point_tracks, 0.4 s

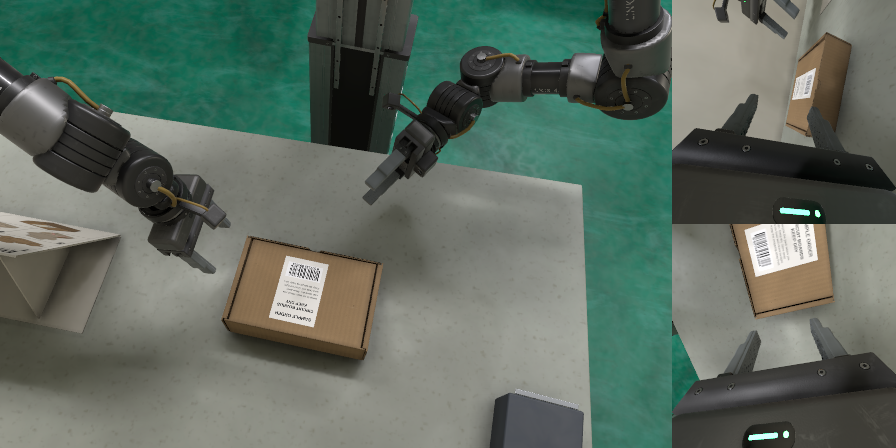R -192 32 843, 30 47 83, -20 88 -43, 70. L 61 -58 885, -69 70 -19, 0 26 97, 70. Base. Camera 943, 3 -43 -90
0: (171.7, 205.7, 0.743)
1: (221.8, 218.4, 0.862)
2: (204.7, 269.4, 0.823)
10: (419.5, 140.2, 0.907)
11: (369.9, 196.7, 0.928)
12: (373.4, 179.2, 0.841)
base: (0.000, 0.000, 0.000)

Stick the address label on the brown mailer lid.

0: (162.1, 204.1, 0.742)
1: (214.2, 217.1, 0.861)
2: (196.8, 268.1, 0.822)
10: (419.7, 140.2, 0.907)
11: (370.1, 196.7, 0.928)
12: (373.7, 179.1, 0.841)
